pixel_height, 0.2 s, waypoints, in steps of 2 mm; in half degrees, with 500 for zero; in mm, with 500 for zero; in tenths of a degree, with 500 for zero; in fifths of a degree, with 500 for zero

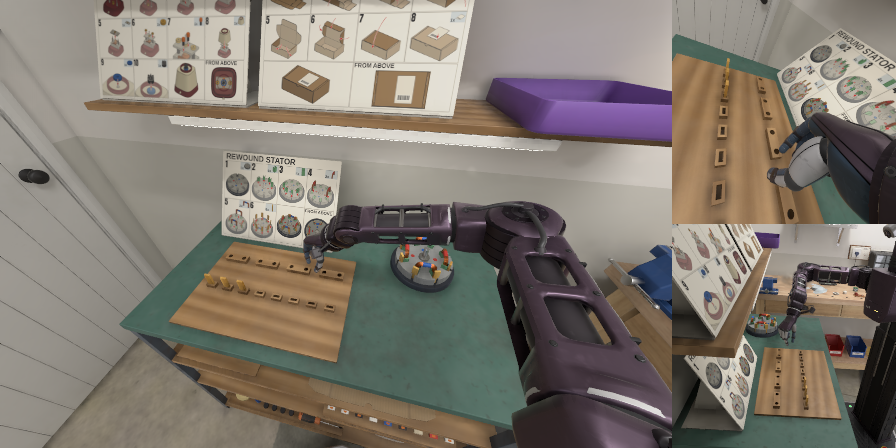R -62 455 387, -12 98 -12, -62 2 78, 13, tips 13 21 104, 13 58 105, 5 36 62, -8 34 55, -18 33 50. Base. Head -7 39. Camera 1422, 0 63 77, 100 0 0

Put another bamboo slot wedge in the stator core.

R292265483501480500499t500500500i500499500m500500499r500500500l500500500 B500500500 E501501
